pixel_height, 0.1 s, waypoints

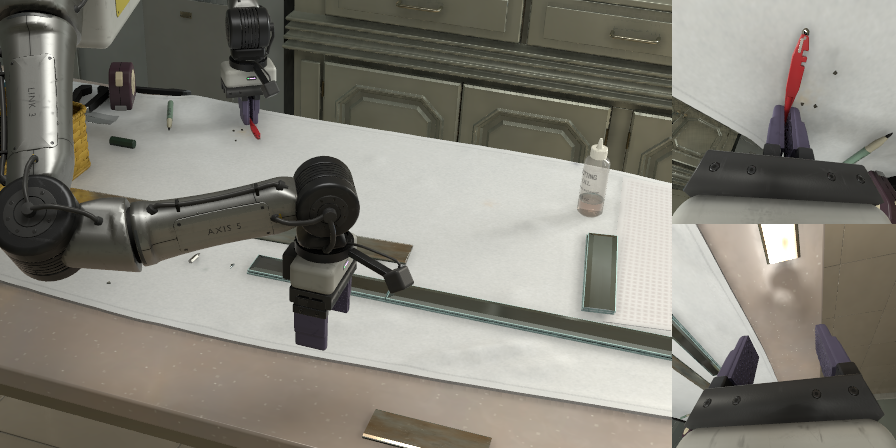R 3 812 1113, 0 100 0, -33 0 -94, 71. L -143 924 1911, 0 100 0, -96 0 -28, 5. Camera 950, 1 52 85, 100 -2 0

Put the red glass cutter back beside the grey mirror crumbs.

R322318138 L248117020500499500499
